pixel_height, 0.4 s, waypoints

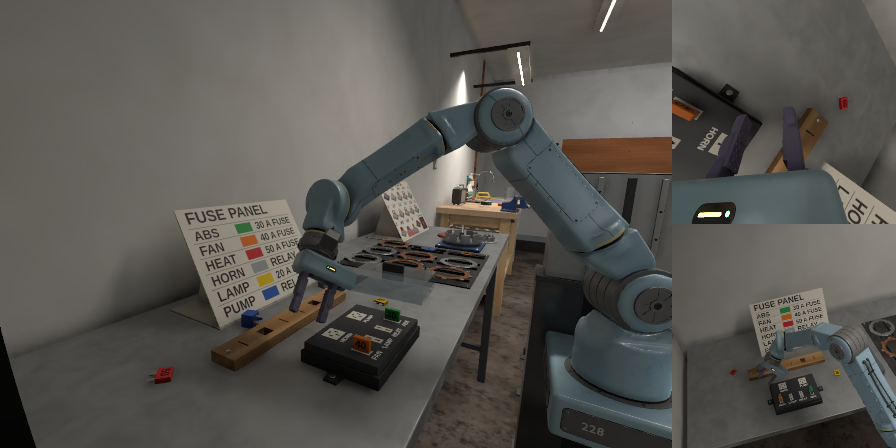R -54 212 493, -26 78 -57, -84 -48 -27, 39. Base. Camera 323, 0 16 99, 100 -2 0

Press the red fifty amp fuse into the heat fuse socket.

R258306111533458527500 B499500500
